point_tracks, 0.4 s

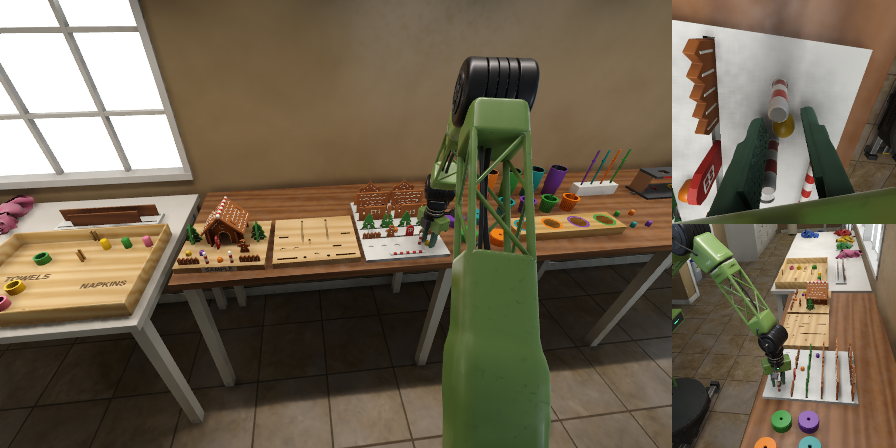R 344 75 1158, 0 80 59, 48 52 -71, 32. Base. Camera 757, 0 -80 -60
0: (432.3, 216.9, 1.086)
1: (421.7, 239.0, 1.176)
2: (431.2, 246.8, 1.139)
base: (0.000, 0.000, 0.000)

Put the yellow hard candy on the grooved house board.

0: (432.2, 217.0, 1.087)
1: (423.4, 240.6, 1.170)
2: (429.2, 245.4, 1.147)
